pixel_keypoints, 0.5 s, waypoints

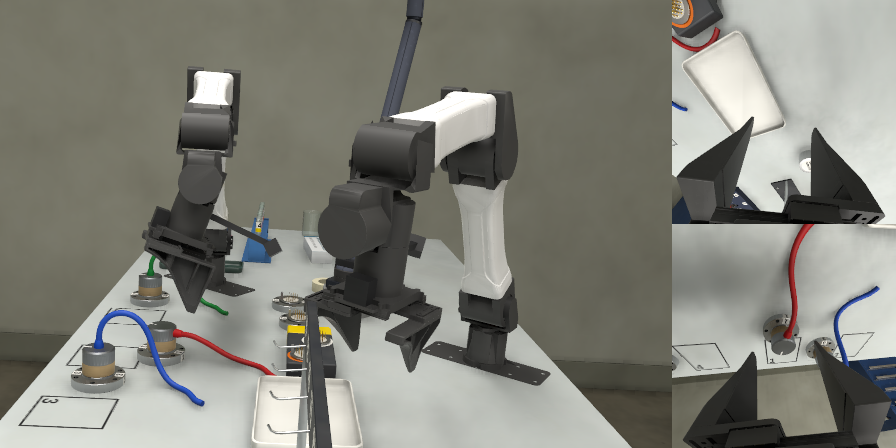R -216 110 1061, -36 93 4, 29 15 -95, 75. L 57 153 855, -13 96 23, 84 23 -49, 75. Camera 424, 8 -98 -19

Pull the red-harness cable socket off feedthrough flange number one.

R363526507333625505336649514
